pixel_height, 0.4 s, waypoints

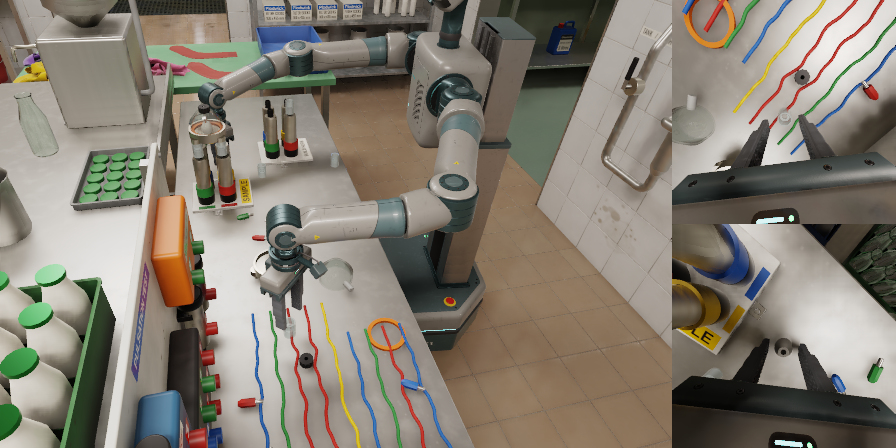R -373 873 1370, 0 100 0, -69 0 73, 54. L -78 816 663, 0 100 0, -47 0 -88, 54. Base. Camera 888, 2 64 77, 100 -4 0

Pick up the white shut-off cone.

R222164014500500500472 L288313072 B500500500
